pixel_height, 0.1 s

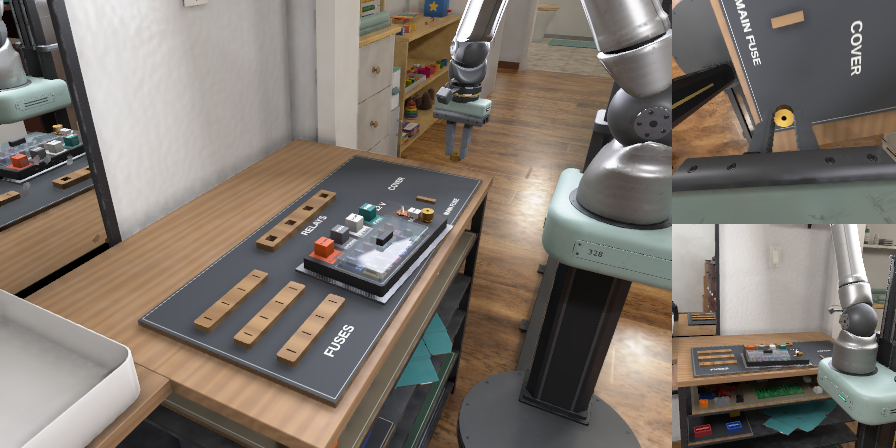R 272 423 1080, -1 100 0, -82 -1 57, 22. Base. Camera 521, 0 49 87, 100 0 0

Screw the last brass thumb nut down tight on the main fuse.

R447150115500483499478 B500500500
